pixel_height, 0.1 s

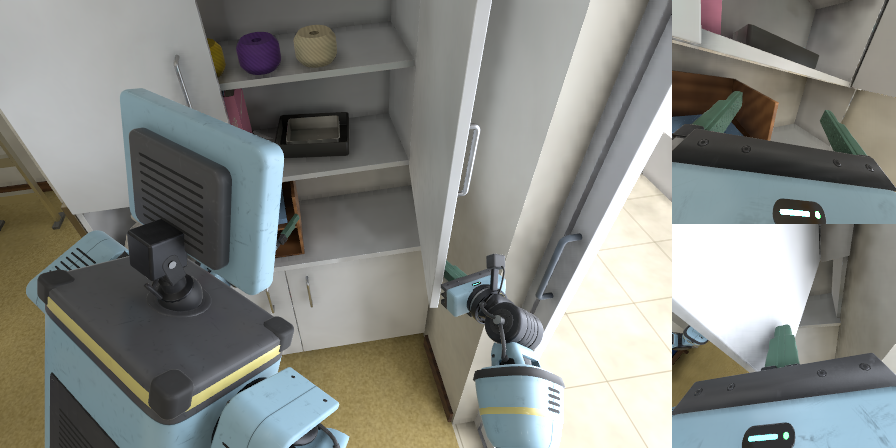R 180 711 573, -36 30 89, 93 5 36, 0. L -219 836 900, 51 -20 84, 85 -1 -52, 110. Camera 1108, -5 70 71, 100 6 0

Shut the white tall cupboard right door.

R414263397499489502501 L277211272
